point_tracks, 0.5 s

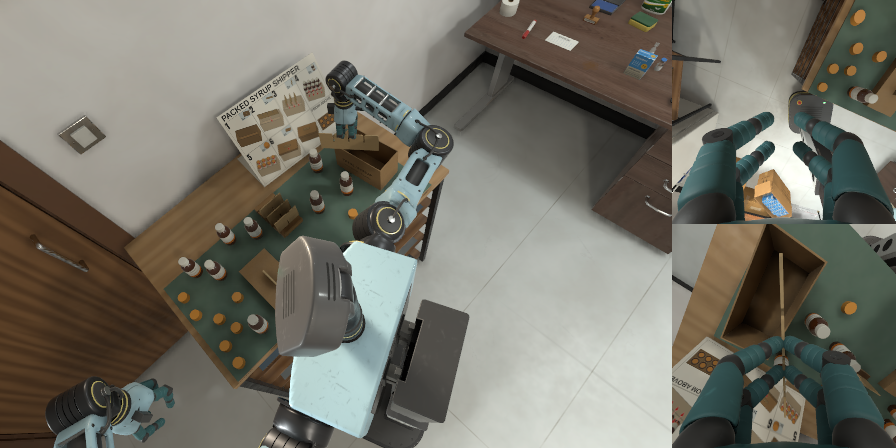R 39 -289 1195, 11 46 88, -16 88 -45, 0, tips 19 -7 131, 19 6 131, -19 7 131, -19 -7 131. L -373 387 779, 12 46 88, 36 -84 39, 20, tips 19 18 131, 19 -18 131, -19 -18 131, -19 18 131. Base. Camera 1148, -12 -46 -88
0: (344.0, 104.9, 1.089)
1: (347.7, 130.3, 1.199)
2: (346.8, 135.2, 1.190)
3: (0.019, -0.007, 0.131)
4: (0.019, 0.006, 0.131)
5: (-0.019, 0.007, 0.131)
6: (-0.019, -0.007, 0.131)
10: (120.2, 406.7, 0.673)
11: (161.4, 398.6, 0.786)
12: (150.9, 418.3, 0.771)
13: (0.019, 0.018, 0.131)
14: (0.019, -0.018, 0.131)
15: (-0.019, -0.018, 0.131)
16: (-0.019, 0.018, 0.131)
base: (0.000, 0.000, 0.000)

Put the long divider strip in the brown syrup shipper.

0: (361.4, 100.6, 1.102)
1: (364.4, 126.2, 1.211)
2: (362.7, 130.8, 1.203)
3: (0.019, 0.004, 0.125)
4: (0.019, -0.011, 0.121)
5: (-0.019, -0.013, 0.121)
6: (-0.019, 0.012, 0.121)
10: (120.2, 406.7, 0.673)
11: (161.4, 398.6, 0.787)
12: (150.9, 418.4, 0.771)
14: (0.019, -0.019, 0.131)
15: (-0.019, -0.019, 0.131)
16: (-0.019, 0.019, 0.131)
